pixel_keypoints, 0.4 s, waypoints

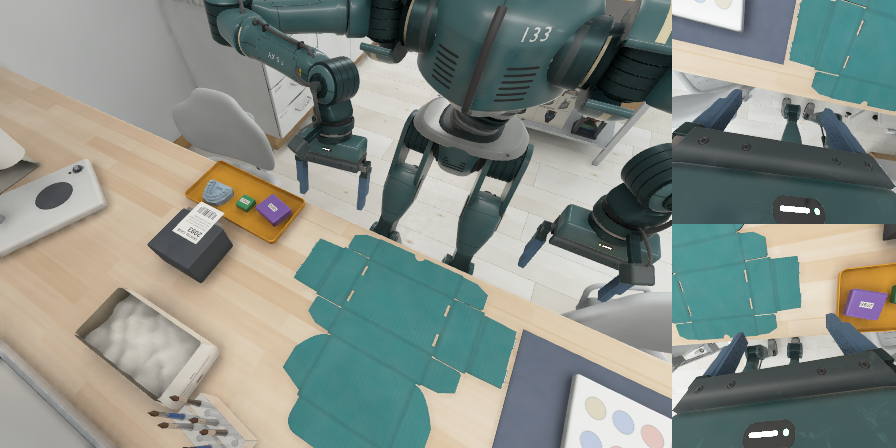R -8 -57 625, -2 76 65, -91 -28 30, 110. L 368 83 524, -1 65 76, -86 -40 32, 110. Base. Camera 646, -5 -55 -83

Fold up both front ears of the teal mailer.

R497358523524453541470420542 L774505500
